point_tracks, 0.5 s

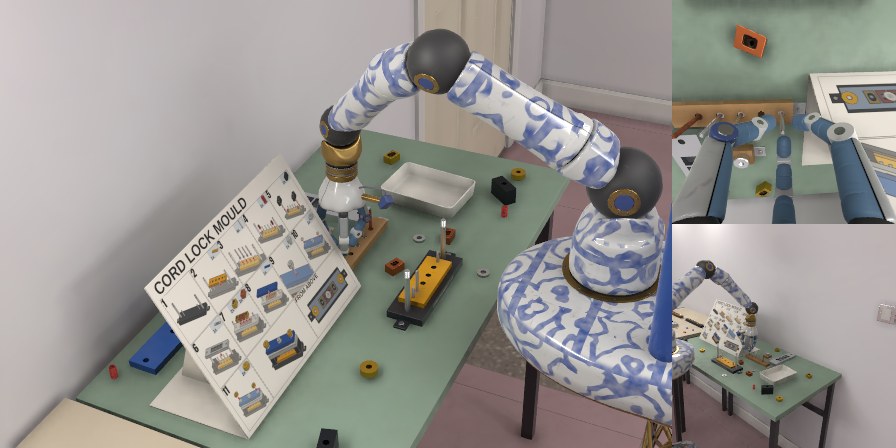R 13 36 1944, 2 84 54, -84 30 -45, 22, tips 0 -19 147, 17 9 147, -16 9 146. Base. Camera 1209, -5 -82 -57
0: (341.0, 187.7, 1.879)
1: (351.2, 238.8, 1.953)
2: (332.6, 245.6, 1.934)
3: (0.000, -0.019, 0.147)
4: (0.017, 0.009, 0.147)
5: (-0.016, 0.009, 0.146)
base: (0.000, 0.000, 0.000)

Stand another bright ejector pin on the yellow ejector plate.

0: (340.6, 187.0, 1.882)
1: (347.1, 239.4, 1.952)
2: (336.2, 243.5, 1.941)
3: (0.000, -0.010, 0.147)
4: (0.008, 0.005, 0.147)
5: (-0.009, 0.006, 0.146)
